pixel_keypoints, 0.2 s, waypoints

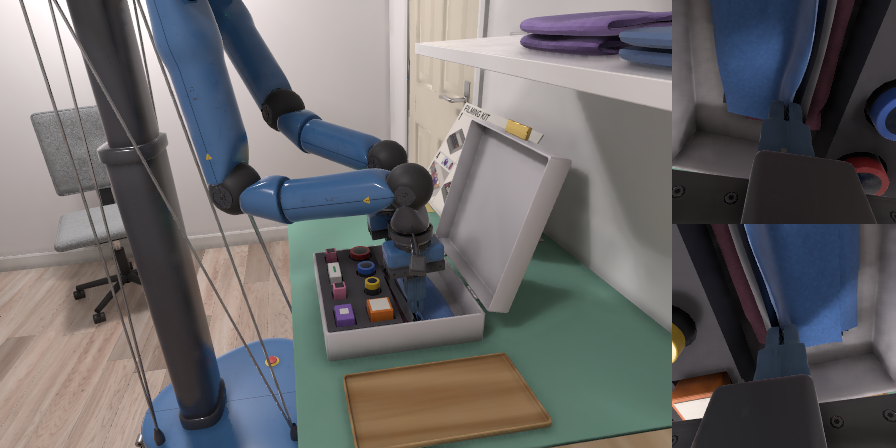R 143 141 777, 13 89 43, 98 -17 6, 2. L 126 80 907, 13 89 43, -98 17 -5, 2. Base. Camera 517, -6 -90 -43

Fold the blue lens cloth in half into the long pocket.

R571536504569624504578622504 L551486504551564504559561504 B500501500
